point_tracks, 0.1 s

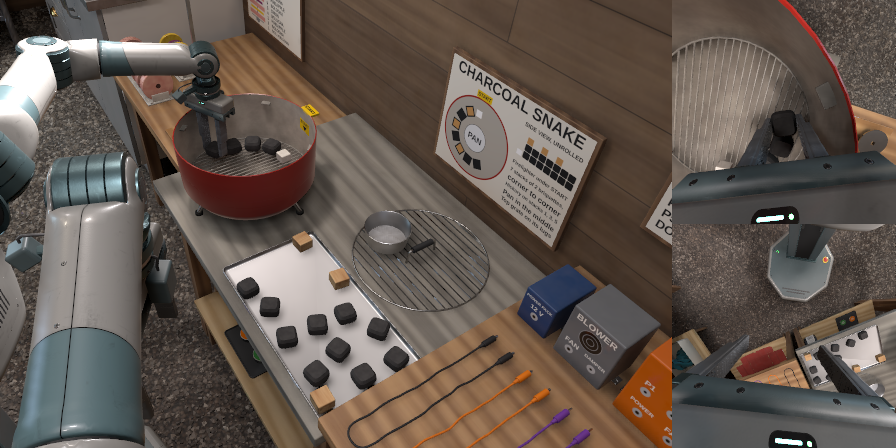R -219 160 675, -3 72 70, -1 -70 72, 128. L -328 -207 1516, -4 72 69, -85 -38 35, 43. Base. Camera 1034, 3 -72 -70
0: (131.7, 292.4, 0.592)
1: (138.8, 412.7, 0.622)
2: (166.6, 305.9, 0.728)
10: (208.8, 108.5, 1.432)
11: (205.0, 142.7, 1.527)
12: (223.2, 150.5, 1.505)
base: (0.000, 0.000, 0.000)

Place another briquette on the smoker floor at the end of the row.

0: (131.9, 292.5, 0.592)
1: (138.8, 412.8, 0.622)
2: (166.7, 306.0, 0.728)
10: (209.6, 113.4, 1.445)
11: (207.3, 147.4, 1.538)
12: (222.7, 154.2, 1.519)
